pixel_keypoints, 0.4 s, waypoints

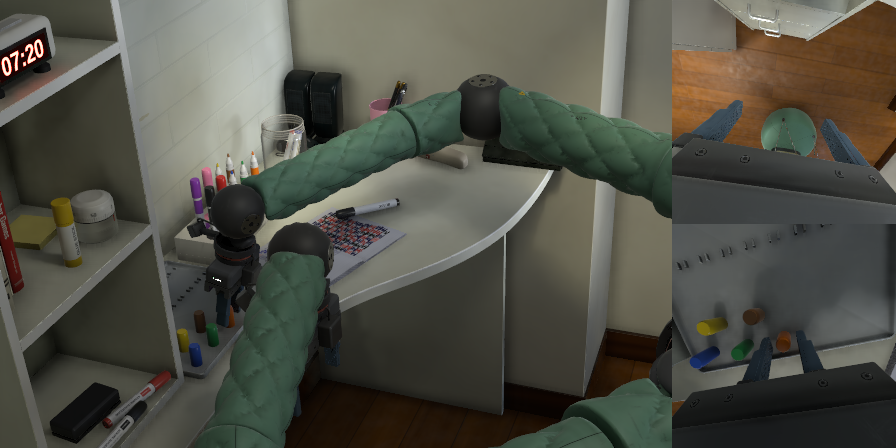R -185 152 1782, -12 83 55, 38 -47 79, 34. L -32 223 1462, 7 87 48, 44 -46 77, 110. Base. Camera 1768, -7 -87 -49

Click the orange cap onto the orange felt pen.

R398546500390634507396624493 L469628500497694500455774500 B500500500
